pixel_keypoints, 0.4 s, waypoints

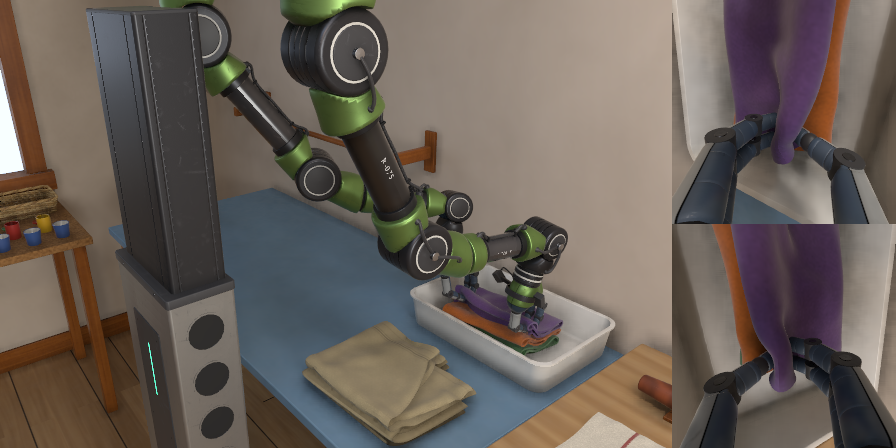R 435 229 1354, 26 71 66, 72 -59 35, 5, tips 0 -11 144, 12 11 146, -12 12 146. L 324 175 1494, 42 78 45, -72 59 -35, 8, tips 0 12 144, 12 -12 146, -12 -13 146. Base. Camera 811, -3 -93 -38

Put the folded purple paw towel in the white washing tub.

R689599504683660499692647502t500491501i500508500m500507500 L613549505621612500630601503t500507501i500494501m500495501
